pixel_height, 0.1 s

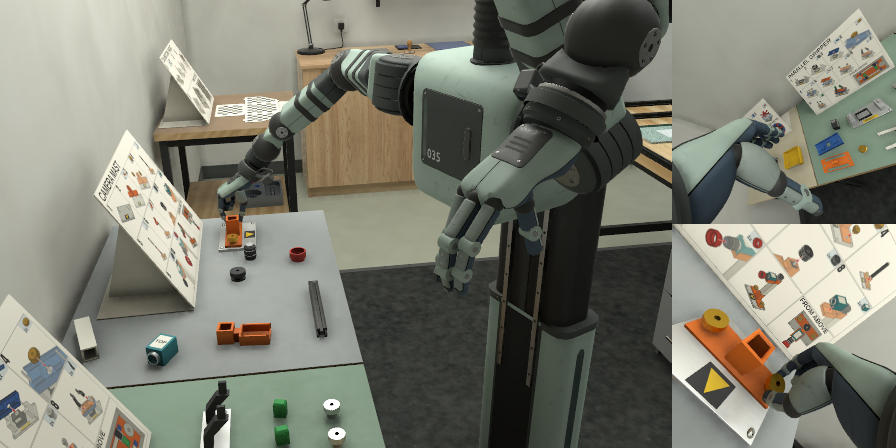R -280 678 1524, -1 100 -1, -99 -1 -12, 11, tips 14 22 104, 14 53 105, 5 37 61, -8 35 53. L 125 268 503, 0 100 0, 87 0 49, 81, tips 13 10 103, 18 -89 104, 3 -89 105, -11 -90 102. Base. Camera 710, -1 42 91, 100 3 0

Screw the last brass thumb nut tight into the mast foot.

R232217032500500500507t501495500i498505500r500500500 L491258442 B500500500
